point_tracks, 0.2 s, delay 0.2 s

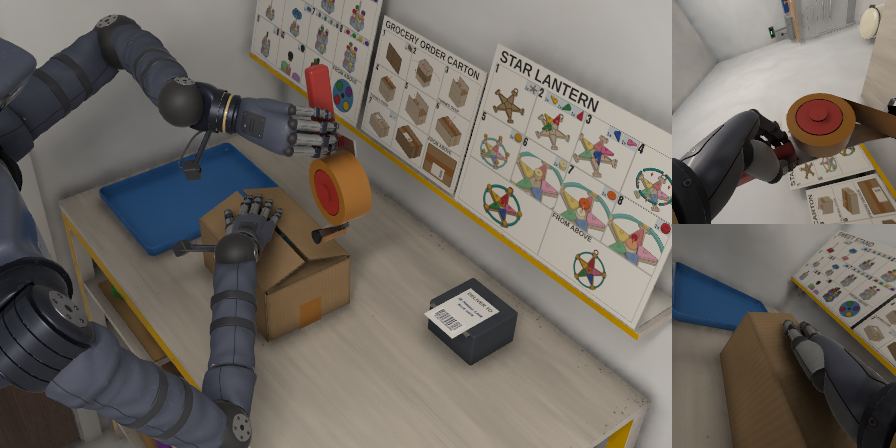R -168 53 1668, 2 48 88, 8 -87 48, 33, tips 56 104 74, 22 148 90, 5 156 99, -17 145 97, -39 121 88. L -18 -128 1326, 83 0 55, -51 -39 77, 16, tips 14 -29 124, 21 -60 125, 4 -60 125, -13 -60 122, -27 -59 109. Base. Camera 1993, 0 -78 -62
0: (240.2, 220.0, 1.563)
1: (245.9, 262.6, 1.656)
2: (249.4, 238.1, 1.681)
3: (0.056, 0.104, 0.074)
4: (0.022, 0.148, 0.090)
5: (0.005, 0.156, 0.099)
6: (-0.017, 0.145, 0.097)
7: (-0.039, 0.121, 0.088)
10: (253.9, 135.5, 1.260)
11: (317.6, 136.0, 1.340)
12: (329.3, 143.4, 1.312)
13: (0.014, -0.029, 0.124)
14: (0.021, -0.060, 0.125)
15: (0.004, -0.060, 0.125)
16: (-0.013, -0.060, 0.122)
17: (-0.027, -0.059, 0.109)
base: (0.000, 0.000, 0.000)

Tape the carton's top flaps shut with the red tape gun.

0: (239.9, 226.3, 1.578)
1: (245.5, 268.5, 1.668)
2: (248.1, 251.5, 1.689)
4: (0.027, 0.143, 0.098)
5: (0.004, 0.152, 0.103)
6: (-0.018, 0.145, 0.097)
7: (-0.040, 0.124, 0.083)
10: (253.1, 134.9, 1.259)
11: (319.3, 137.0, 1.333)
12: (326.1, 141.2, 1.317)
13: (0.015, -0.063, 0.110)
14: (0.020, -0.044, 0.119)
15: (0.004, -0.052, 0.122)
16: (-0.012, -0.056, 0.121)
17: (-0.026, -0.055, 0.108)
